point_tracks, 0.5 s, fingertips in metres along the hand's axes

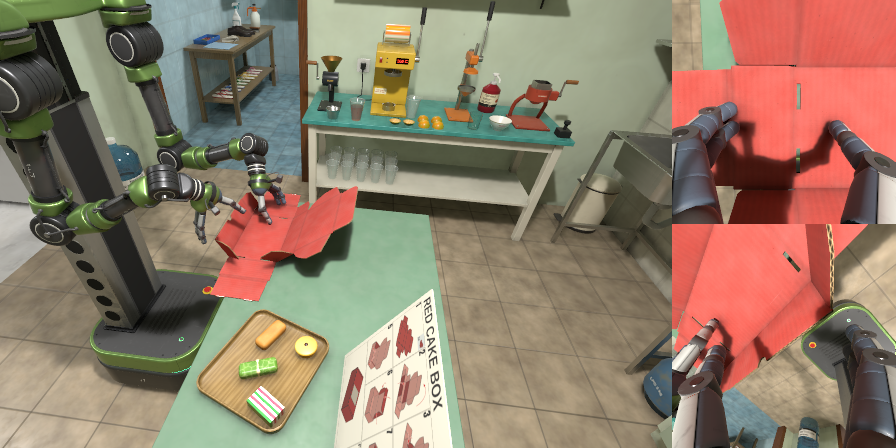R -353 -1 1081, 16 65 74, -73 59 -35, 126, tips 0 -75 146, 12 74 147, -12 74 147. L -218 -49 1250, 34 78 53, -22 62 -76, 100, tips 0 59 145, 12 -58 146, -12 -57 146. Base. Camera 1534, 4 -79 -61
0: (203.9, 195.3, 0.991)
1: (240.5, 209.2, 1.106)
2: (200.6, 236.8, 1.055)
3 thumb: (0.000, -0.075, 0.146)
4 index: (0.012, 0.074, 0.147)
5 middle: (-0.012, 0.074, 0.147)
10: (258.9, 181.2, 1.187)
11: (268.0, 219.5, 1.205)
12: (279.8, 199.8, 1.296)
13 thumb: (0.000, 0.059, 0.145)
14 index: (0.012, -0.058, 0.146)
15 middle: (-0.012, -0.057, 0.146)
base: (0.000, 0.000, 0.000)

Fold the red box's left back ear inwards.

0: (231.8, 196.4, 1.028)
1: (256.9, 219.5, 1.142)
2: (212.2, 233.1, 1.076)
10: (259.1, 183.3, 1.192)
11: (268.0, 221.5, 1.211)
12: (279.8, 201.6, 1.302)
15 middle: (-0.012, -0.059, 0.147)
